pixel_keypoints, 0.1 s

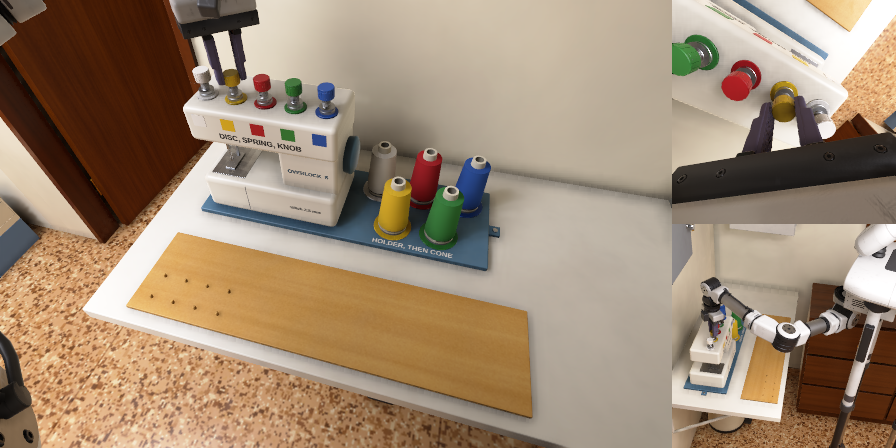R -171 -244 615, 1 65 76, -90 34 -28, 25. Base. Camera 588, -1 -65 -76

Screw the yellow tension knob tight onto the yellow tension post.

R375152500405274488383274512 B500500500
